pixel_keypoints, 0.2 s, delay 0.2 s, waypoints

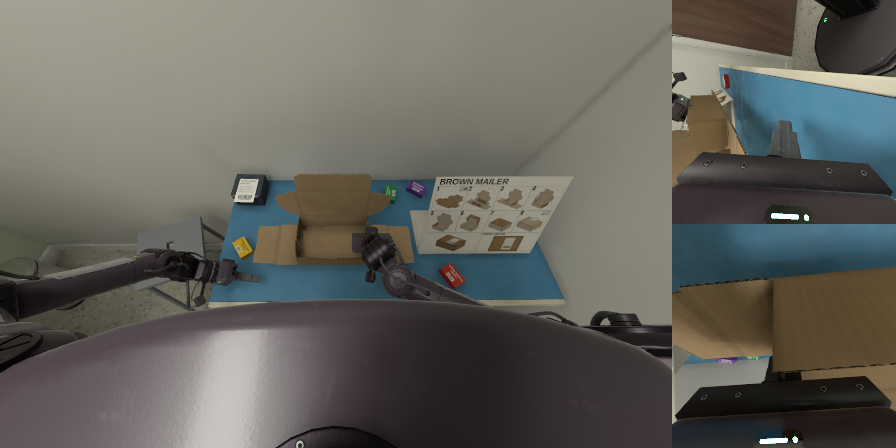R 102 39 742, 0 -16 99, -100 0 0, 2. L -267 182 744, 82 28 51, -58 39 72, 0. Base. Camera 799, 0 -48 -88

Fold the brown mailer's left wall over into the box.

R535530500531516500527516500 L387551529423563531426560522 B500500500
